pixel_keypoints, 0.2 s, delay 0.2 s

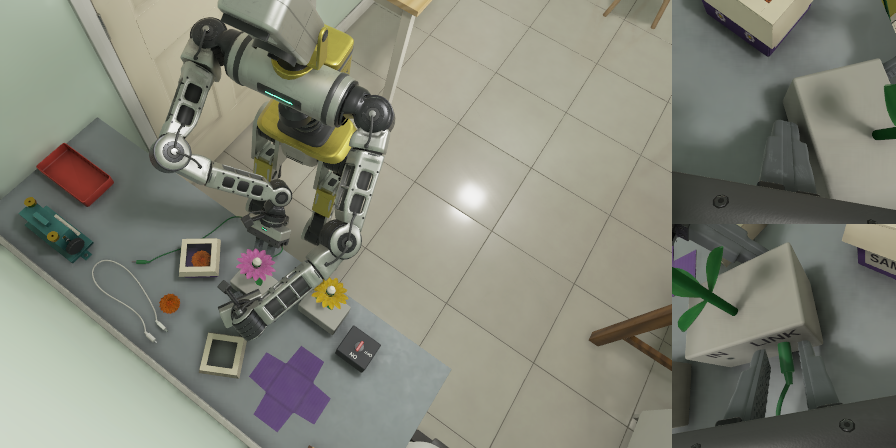R -210 105 1348, -28 89 35, -82 -41 40, 27. L -265 197 1303, -32 -15 94, 89 -39 24, 0. Base. Camera 1338, 7 -40 -91

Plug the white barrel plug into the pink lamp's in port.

R436491497432555497420544497 L407630495 B500500500
